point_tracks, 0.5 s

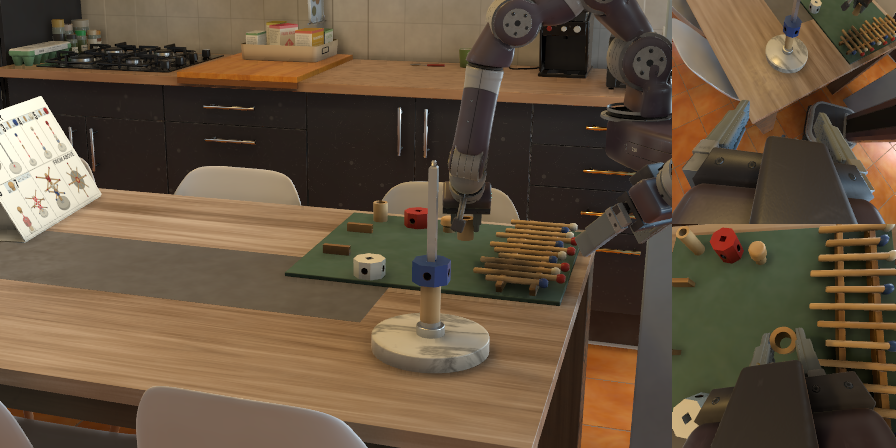R 270 -1 2123, 9 52 85, 99 2 -12, 33. L 368 17 1346, -40 47 79, 84 -15 52, 94. Base. Camera 1445, -1 -96 -29
0: (465.9, 190.6, 2.021)
1: (452.1, 222.1, 2.126)
2: (477.6, 222.6, 2.120)
10: (674.3, 190.9, 1.251)
11: (643.3, 228.9, 1.375)
12: (583.0, 242.7, 1.316)
base: (0.000, 0.000, 0.000)

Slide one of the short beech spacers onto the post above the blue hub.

0: (467.7, 158.4, 1.899)
1: (446.5, 195.2, 1.995)
2: (455.9, 193.8, 2.001)
10: (674.5, 191.3, 1.250)
11: (643.5, 229.4, 1.374)
12: (583.2, 243.2, 1.315)
